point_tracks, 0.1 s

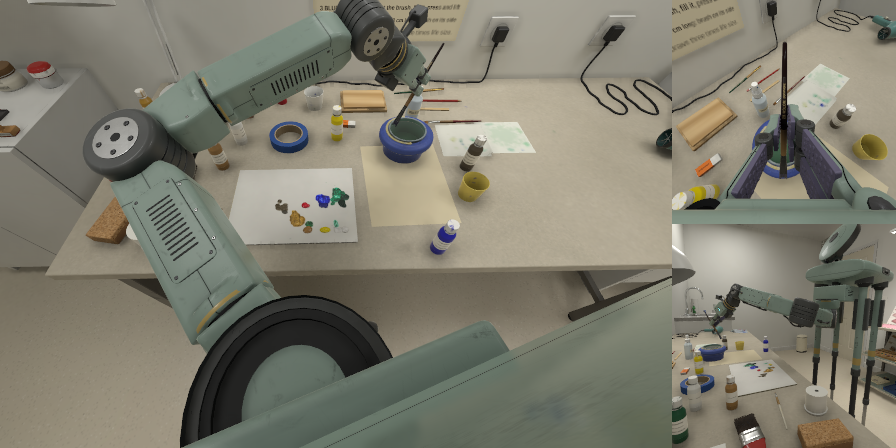R 181 -316 591, 57 -10 82, 68 62 -40, 8. Base. Head -20 57. Camera 535, 0 -54 -84
0: (395.7, 59.3, 0.493)
1: (411.4, 78.5, 0.597)
2: (421.3, 83.5, 0.586)
base: (0.000, 0.000, 0.000)
head: (-0.351, 0.998)

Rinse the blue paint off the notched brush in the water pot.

0: (375.9, 64.1, 0.476)
1: (402.6, 87.4, 0.572)
2: (408.8, 91.9, 0.563)
